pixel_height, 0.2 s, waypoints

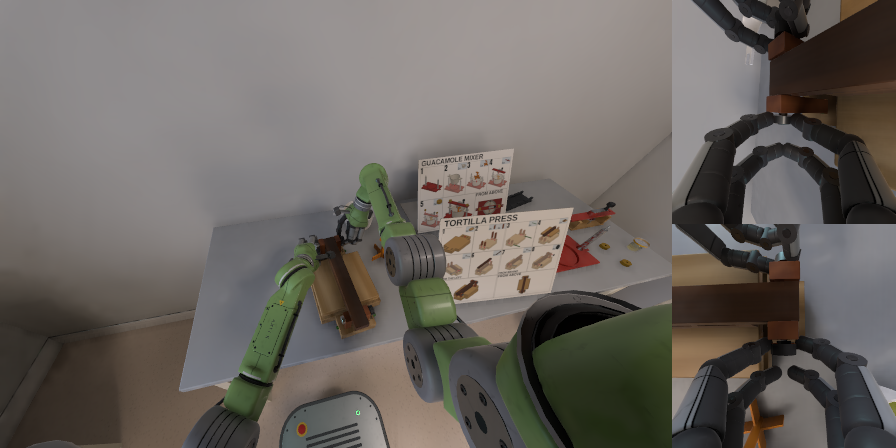R 36 638 511, -31 93 -17, -32 6 94, 23, tips 18 -19 147, 18 20 147, -18 11 145, -18 -10 145. L -84 634 470, 6 59 81, 20 79 -59, 16, tips 19 14 145, 18 -18 148, -18 -6 142, -18 5 142. Base. Camera 730, 0 74 68, 100 0 0

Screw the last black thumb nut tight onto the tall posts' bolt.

R345238092501500500501t500499500i500501500m500498499r500501499 L311247095499500500501t500501500i500499500m500499500r500501500 B500500500
